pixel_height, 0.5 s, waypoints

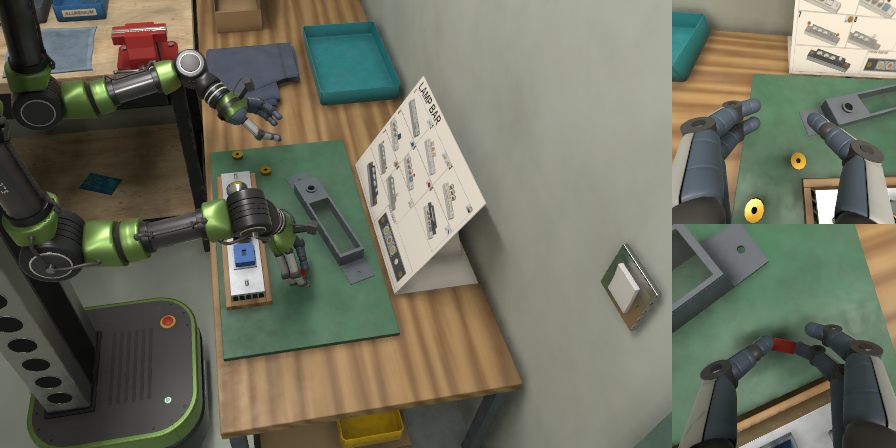R -44 1010 767, 38 90 -19, -12 -15 -98, 26, tips 0 -20 146, 12 31 147, -12 17 147. L -126 925 1146, 81 57 10, 12 0 -99, 51, tips 0 35 145, 12 -33 146, -12 -34 147. Base. Camera 1058, 2 74 67, 100 -3 0

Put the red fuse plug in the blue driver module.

R302273043503495498485t500506498i500500500m500489496 L274126133500500500501t500501500i500500500m500500500 B500500500
